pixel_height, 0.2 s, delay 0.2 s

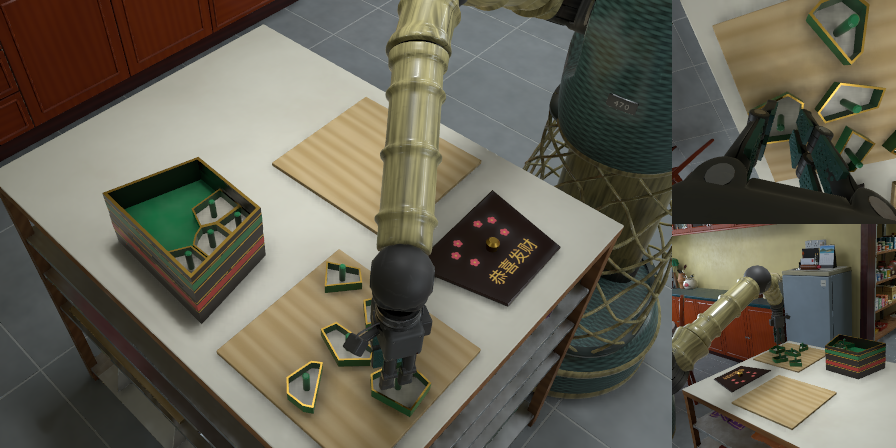R 85 967 573, 0 100 1, -27 -1 96, 28. Base. Camera 1049, 0 74 67, 100 0 0

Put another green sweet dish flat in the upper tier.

R389374058500499500500 B500500500
